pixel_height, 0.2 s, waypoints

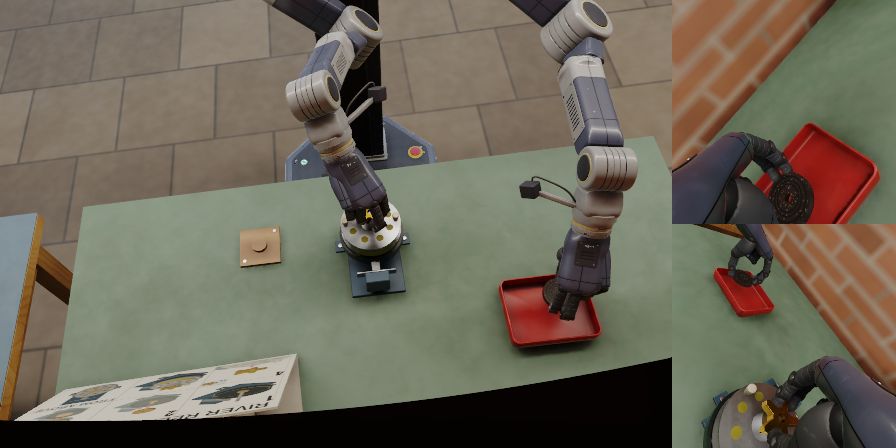R -26 901 536, 0 100 0, 54 0 -84, 20, tips 15 32 123, 25 63 126, 6 72 124, -10 40 63, -21 39 56. L 293 966 396, 0 100 0, 22 0 98, 48, tips 15 -16 124, 24 -78 126, 6 -79 125, -10 -43 56, -22 -42 51. Base. Camera 1023, -8 87 49, 100 9 0

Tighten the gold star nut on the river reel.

R367209123500543500484t502511497i498490497m500500500r500500497l501501498 L559290057500500500485t501480497i499508499m500511497r500500500l500500500 B500500500
